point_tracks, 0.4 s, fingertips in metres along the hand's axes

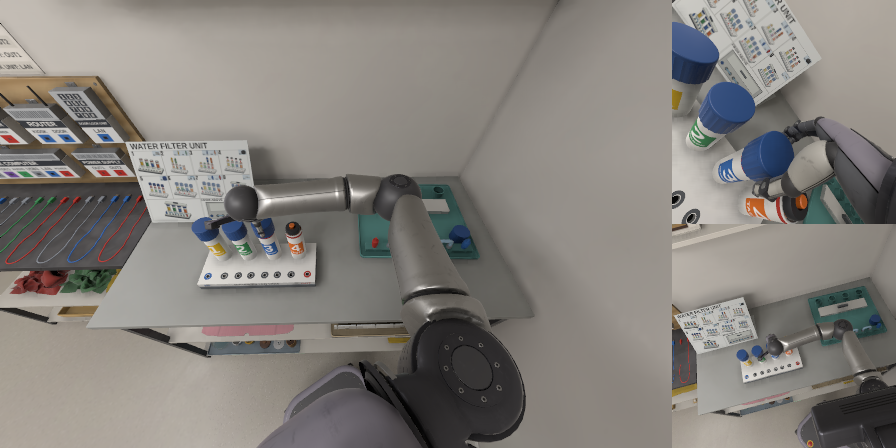R -204 -3 630, 0 63 78, -14 -77 62, 63, tips 13 1 105, 20 77 106, 6 77 106, -8 34 53. Base. Head -31 52. Camera 698, 0 -62 -79
0: (249.6, 190.6, 0.536)
1: (261.5, 233.9, 0.604)
2: (263.1, 211.2, 0.655)
3 thumb: (0.013, 0.001, 0.105)
4 index: (0.020, 0.077, 0.106)
5 middle: (0.006, 0.077, 0.106)
6 ring: (-0.008, 0.034, 0.053)
base: (0.000, 0.000, 0.000)
head: (-0.538, 0.901)

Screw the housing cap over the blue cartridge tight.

0: (258.4, 206.8, 0.503)
1: (272.9, 250.1, 0.572)
2: (268.1, 225.9, 0.621)
3 thumb: (0.013, 0.002, 0.105)
4 index: (0.020, 0.076, 0.106)
5 middle: (0.006, 0.077, 0.105)
6 ring: (-0.009, 0.034, 0.055)
